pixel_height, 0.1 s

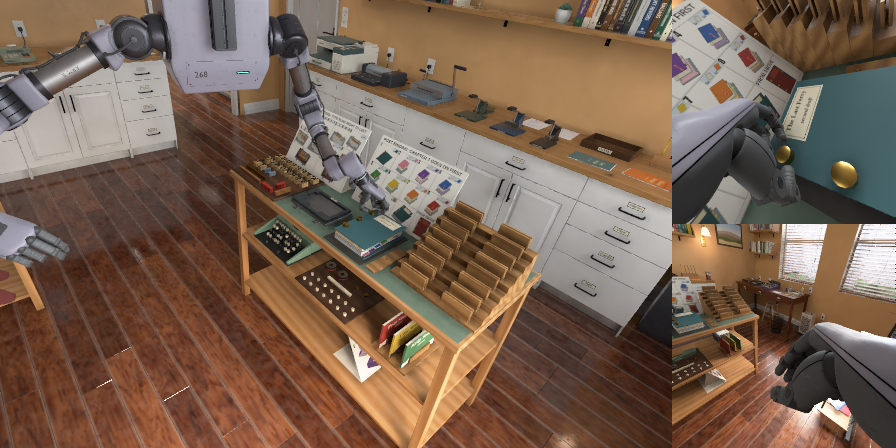R -547 560 651, 33 85 41, 90 -15 -42, 14, tips 15 32 125, 22 62 125, 5 61 126, -11 40 66, -27 37 60. L 211 814 1283, -1 100 -1, -100 -1 4, 19, tips 16 -23 108, 23 -71 109, 5 -44 74, -11 -40 66, -27 -37 59. Base. Camera 867, 5 56 82, 100 -8 0

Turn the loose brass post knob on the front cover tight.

R056249307500500500499t500500500i500500500r500500500l500500500 L371212052501438500496t500497499i500503499m500500500r500500500l500500500 B500500500
